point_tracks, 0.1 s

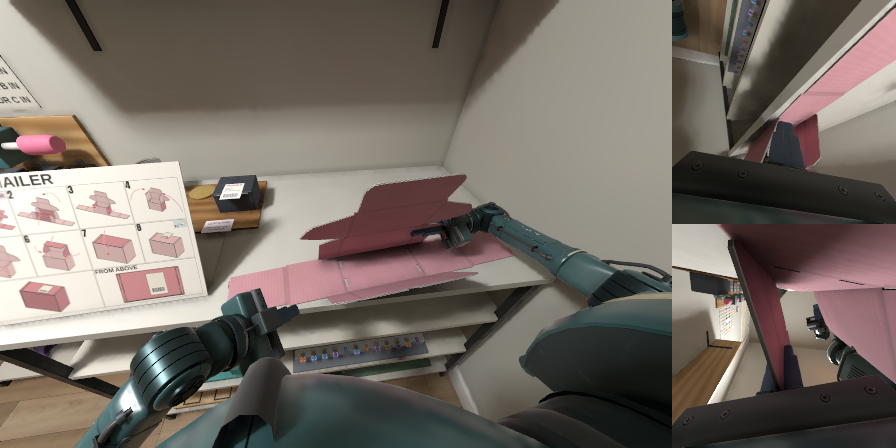R 195 16 550, -97 15 -18, 21 88 -42, 3. L -87 171 434, 45 7 89, -45 -84 29, 0. Base. Head -15 41. Camera 1290, 0 -75 -66
0: (457.2, 222.1, 0.572)
1: (412.9, 225.4, 0.555)
2: (416.2, 233.6, 0.546)
10: (238.7, 334.6, 0.328)
11: (288.2, 306.4, 0.437)
12: (292.3, 316.3, 0.431)
base: (0.000, 0.000, 0.000)
head: (-0.269, 0.721)

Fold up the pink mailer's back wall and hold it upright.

0: (455.8, 221.8, 0.576)
1: (411.9, 225.9, 0.559)
2: (415.1, 233.0, 0.550)
10: (247.6, 340.5, 0.328)
11: (299.5, 310.0, 0.433)
12: (304.0, 319.9, 0.426)
